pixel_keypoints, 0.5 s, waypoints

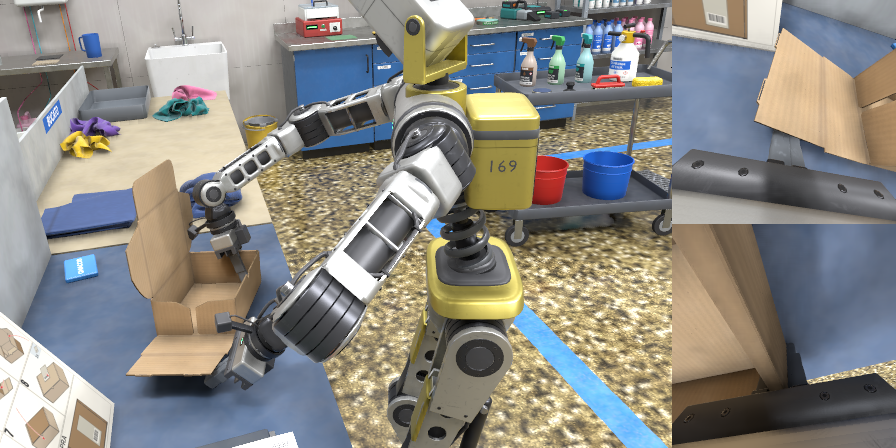R -210 119 1381, 34 90 28, 6 -32 94, 9. L -215 271 1044, -71 58 41, 4 -54 84, 0. Base. Camera 703, -5 -90 -42

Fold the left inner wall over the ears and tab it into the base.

R388514494409584504410577499 L407644472377655511372700498 B500500500
